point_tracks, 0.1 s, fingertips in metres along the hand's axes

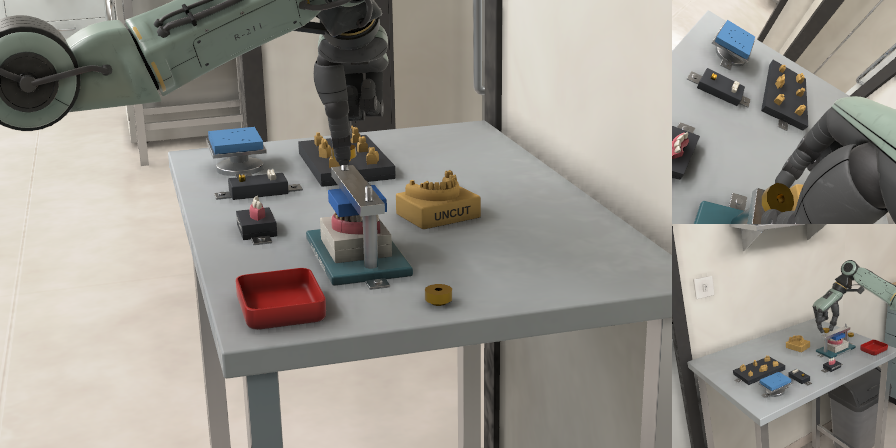R 9 -96 1358, 5 94 34, 9 -34 94, 11, tips 19 34 148, 21 76 150, 8 53 76, -13 51 68. Camera 495, -4 -94 -34
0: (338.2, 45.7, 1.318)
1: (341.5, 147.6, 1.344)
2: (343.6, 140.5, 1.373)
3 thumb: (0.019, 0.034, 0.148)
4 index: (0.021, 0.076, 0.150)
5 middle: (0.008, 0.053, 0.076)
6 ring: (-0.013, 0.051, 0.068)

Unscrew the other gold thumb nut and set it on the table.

0: (337.1, 32.2, 1.313)
1: (340.3, 133.3, 1.345)
2: (341.8, 128.8, 1.364)
3 thumb: (0.021, 0.044, 0.145)
4 index: (0.023, 0.062, 0.145)
